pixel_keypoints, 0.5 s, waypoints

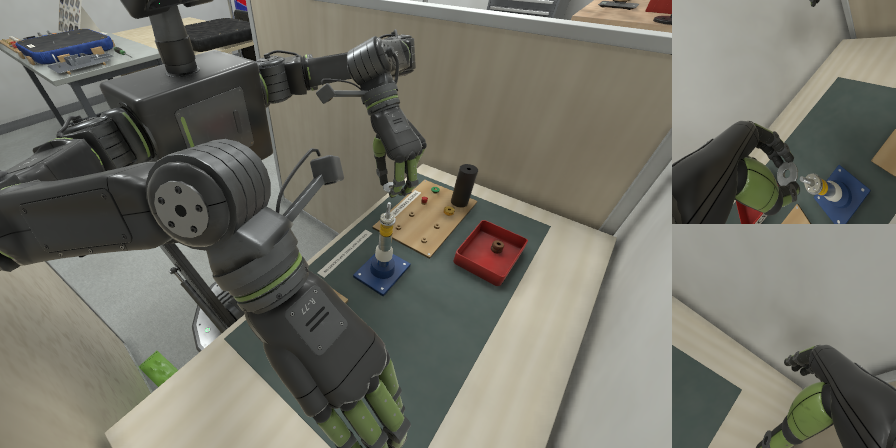R 8 156 323, 3 73 68, 77 42 -48, 96, tips 15 -12 123, 21 106 124, 4 106 125, -13 107 122, -28 104 102. L 106 -75 635, 4 74 67, -51 -56 65, 25, tips 15 -27 124, 24 -65 125, 6 -67 125, -11 -43 56, -22 -42 51. Base. Camera 645, -3 -73 -68

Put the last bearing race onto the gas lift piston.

R505637500 L558368522549447512558457527t500488497i499506498m500507498r500500500l501500500 B500500500
